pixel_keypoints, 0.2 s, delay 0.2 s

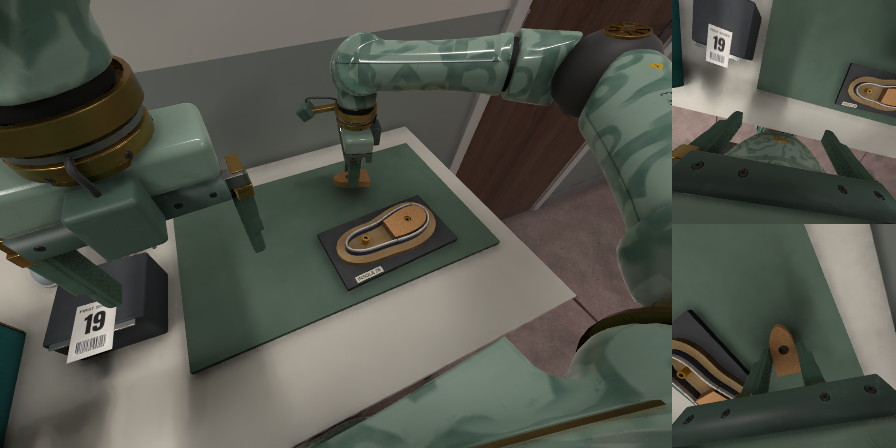R 31 -102 584, -1 61 79, -12 -79 61, 34. L -128 32 244, 0 62 79, 90 -34 27, 110. Camera 454, 0 -62 -79

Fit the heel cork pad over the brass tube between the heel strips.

R531366328529467359521440357 L255380498424514499265602499
